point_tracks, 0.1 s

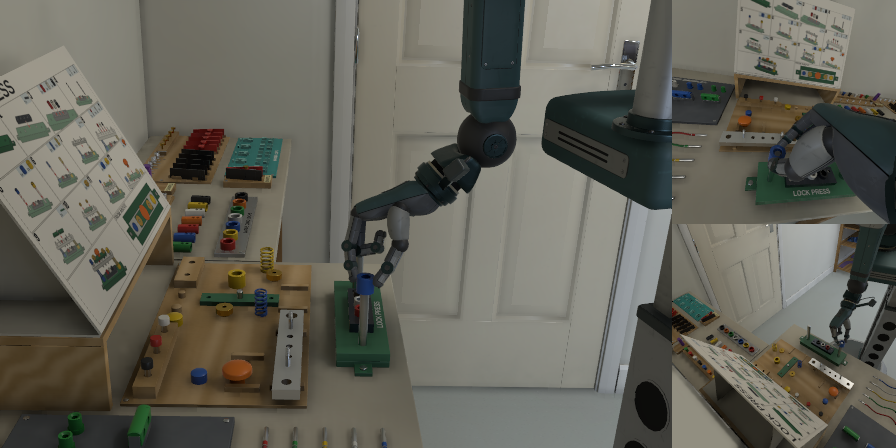R 41 67 1016, -23 97 -7, -91 -18 38, 9, tips 15 30 124, 16 63 125, 7 44 64. Base. Camera 558, 3 -93 -37
0: (386.0, 185.5, 1.025)
1: (375.9, 275.9, 1.010)
2: (355.8, 271.3, 1.021)
3: (0.015, 0.030, 0.124)
4: (0.016, 0.063, 0.125)
5: (0.007, 0.044, 0.064)
base: (0.000, 0.000, 0.000)

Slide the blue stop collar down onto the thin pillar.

0: (384.5, 206.3, 1.036)
1: (371.4, 295.3, 1.023)
2: (357.5, 292.0, 1.030)
3: (0.016, 0.043, 0.120)
4: (0.017, 0.051, 0.121)
5: (0.006, 0.044, 0.063)
